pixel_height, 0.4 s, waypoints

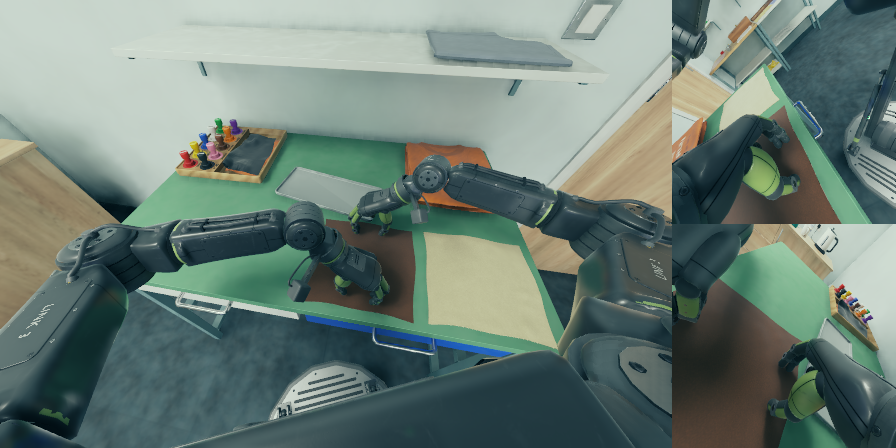R 91 481 381, 0 100 0, -98 0 22, 51, tips 14 14 125, 23 79 125, 6 80 125, -10 40 66, -21 39 60. L 49 481 200, 1 100 0, -98 1 22, 50, tips 15 -14 124, 24 -80 125, 7 -80 125, -10 -40 66, -21 -39 59. Base. Head -12 50. Camera 501, 0 77 64, 100 0 0

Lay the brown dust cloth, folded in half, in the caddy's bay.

R368231012t500500500i500500500m500500500r500500499l500500500 L357294013500500500499t500499500i500500500m500500499r500500500l501500500 B500500500
